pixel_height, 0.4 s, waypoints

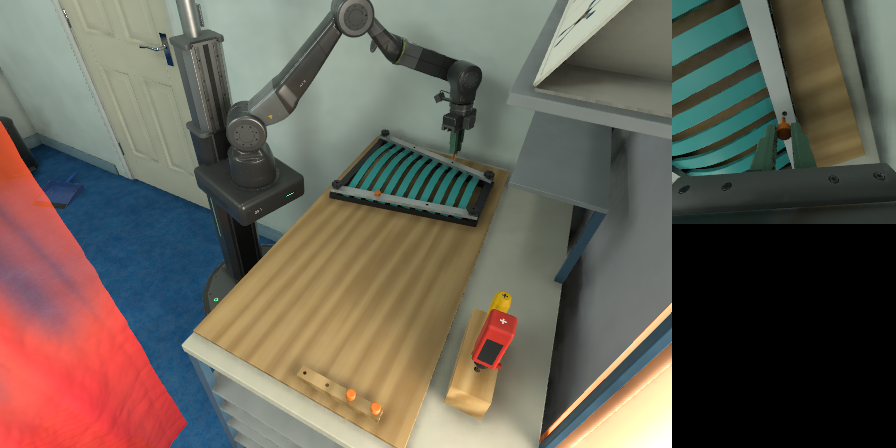R 391 645 1084, 7 99 -10, 76 1 65, 16. Base. Camera 745, 1 67 74, 100 -1 0

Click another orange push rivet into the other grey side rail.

R455148096500500499485 B500500499
